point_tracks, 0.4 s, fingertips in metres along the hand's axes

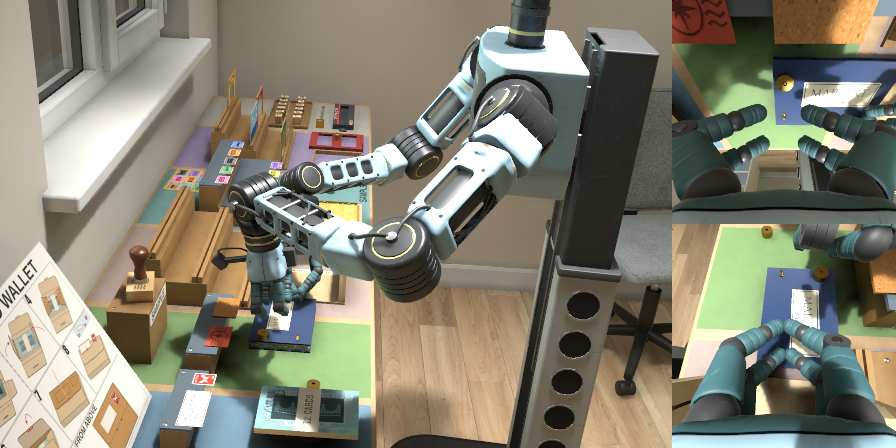R -72 125 1485, -2 94 -34, -100 -4 -4, 0, tips 18 -6 130, 19 7 130, -19 8 130, -19 -5 131. L -102 155 1372, 13 90 41, 5 -42 91, 29, tips 18 22 109, 19 -23 109, -19 -22 109, -19 22 109. Base. Camera 795, 6 -90 -42
0: (299.1, 229.5, 1.526)
1: (302.0, 290.3, 1.486)
2: (291.3, 290.0, 1.485)
3 thumb: (0.018, -0.006, 0.130)
4 index: (0.019, 0.007, 0.130)
5 middle: (-0.019, 0.008, 0.130)
6 ring: (-0.019, -0.005, 0.131)
10: (264.2, 251.2, 1.322)
11: (277.3, 305.7, 1.394)
12: (274.2, 320.4, 1.350)
13 thumb: (0.018, 0.022, 0.109)
14 index: (0.019, -0.023, 0.109)
15 middle: (-0.019, -0.022, 0.109)
16 ring: (-0.019, 0.022, 0.109)
base: (0.000, 0.000, 0.000)

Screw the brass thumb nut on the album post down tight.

0: (299.3, 229.7, 1.526)
1: (302.3, 290.6, 1.486)
2: (291.5, 290.2, 1.485)
3 thumb: (0.018, -0.005, 0.129)
4 index: (0.019, 0.003, 0.129)
5 middle: (-0.019, 0.005, 0.129)
6 ring: (-0.019, -0.002, 0.129)
10: (264.6, 263.2, 1.331)
11: (276.9, 316.7, 1.403)
12: (274.4, 331.7, 1.359)
13 thumb: (0.019, 0.022, 0.109)
15 middle: (-0.019, -0.023, 0.109)
